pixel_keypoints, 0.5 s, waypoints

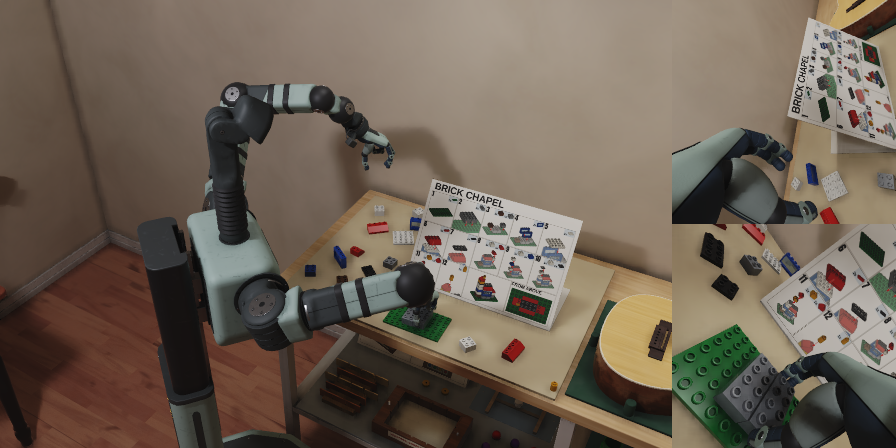R 230 242 1885, 5 82 57, 50 -51 70, 57, tips 13 7 104, 20 76 105, 5 76 105, -8 36 46. L 113 -162 1954, 2 81 58, -96 17 -21, 45, tips 12 -10 104, 20 -68 105, 5 -68 105, -9 -34 55. Base. Camera 1335, -2 -81 -58

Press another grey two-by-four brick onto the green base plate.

R585592504579656506589635501t503538490i499480499m500479496r500499501 L540353501528413500553408501t500500500i500500500m500500500r500500500 B500500500
